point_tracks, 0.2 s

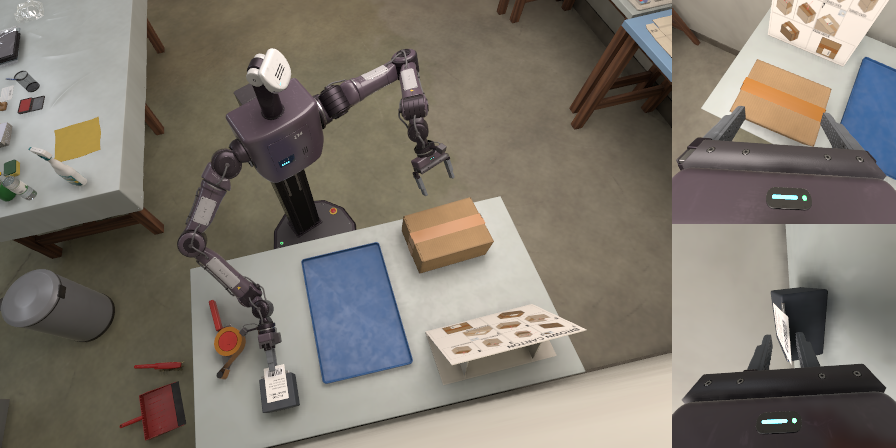R -224 513 1353, 23 95 -23, 5 22 97, 34. L 361 -143 1336, 43 80 41, -83 53 -17, 110. Base. Camera 1492, -10 -45 -89
0: (266.4, 332.2, 1.381)
1: (270.9, 367.2, 1.327)
2: (274.1, 365.0, 1.379)
10: (425.7, 152.6, 1.286)
11: (422.3, 192.0, 1.325)
12: (451.1, 173.2, 1.347)
base: (0.000, 0.000, 0.000)

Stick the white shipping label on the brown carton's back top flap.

0: (266.4, 332.2, 1.381)
1: (271.9, 366.5, 1.344)
2: (273.1, 365.6, 1.363)
10: (425.7, 152.7, 1.286)
11: (422.3, 192.0, 1.325)
12: (451.2, 173.3, 1.347)
